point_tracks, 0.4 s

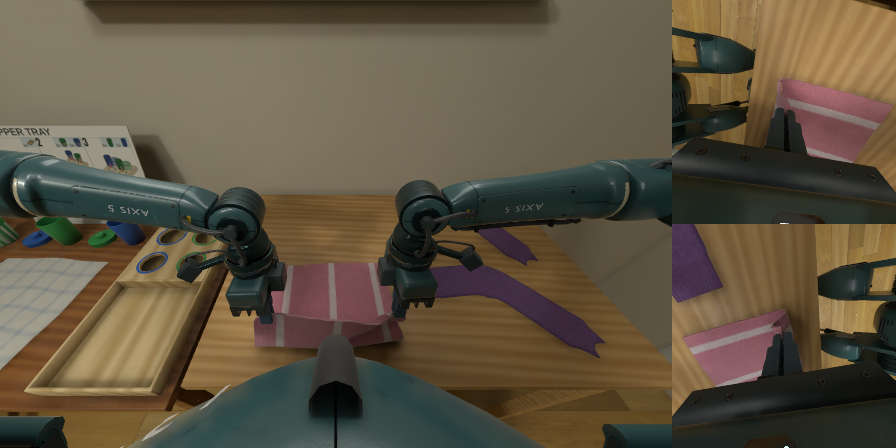R 115 155 411, 1 85 53, 4 53 -85, 3. L -125 164 408, 1 84 54, -3 -54 84, 3. Base. Head 0 43. Camera 596, 0 -73 -68
0: (408.7, 257.5, 0.347)
1: (396.2, 302.4, 0.420)
2: (399.6, 312.9, 0.401)
10: (252.1, 264.5, 0.343)
11: (267.4, 307.9, 0.417)
12: (264.6, 319.0, 0.398)
base: (0.000, 0.000, 0.000)
head: (-0.001, 0.751)

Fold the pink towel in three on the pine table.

0: (393.6, 245.8, 0.428)
1: (389.0, 296.0, 0.475)
2: (391.9, 302.0, 0.456)
10: (265.7, 253.6, 0.414)
11: (274.2, 304.3, 0.461)
12: (272.1, 311.0, 0.442)
head: (-0.001, 0.750)
